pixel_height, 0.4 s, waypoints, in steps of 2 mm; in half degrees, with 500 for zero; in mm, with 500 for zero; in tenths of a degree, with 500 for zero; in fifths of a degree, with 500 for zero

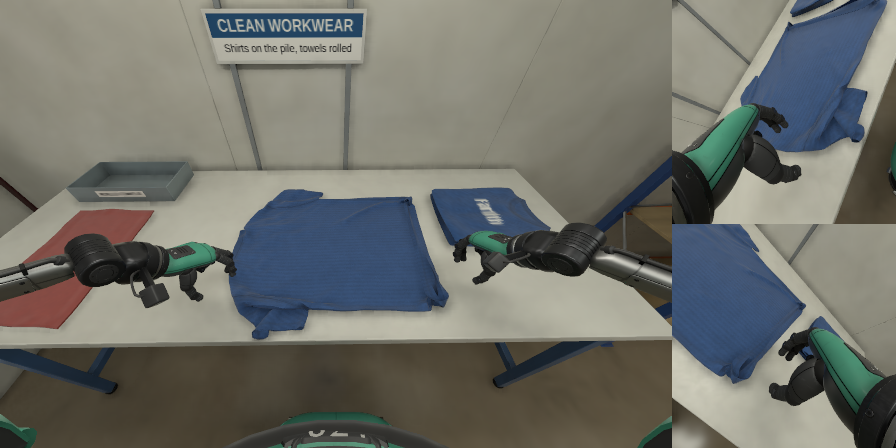R 312 468 321, 1 100 1, -22 -1 98, 47, tips 15 16 124, 24 78 125, 6 78 125, -10 40 66, -21 39 60. L -274 472 284, 0 100 1, -58 1 -82, 64, tips 15 -7 124, 24 -86 126, 7 -86 125, -10 -40 66, -21 -39 59. Base. Head 0 43. Camera 1408, 0 71 71, 100 0 0

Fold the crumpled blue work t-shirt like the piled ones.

R456281453500506500499t500500500i500500500m500500500r500500499l500499500 L238309450500553501501t500500500i500500500m500500500r500500500l500500500 E499500
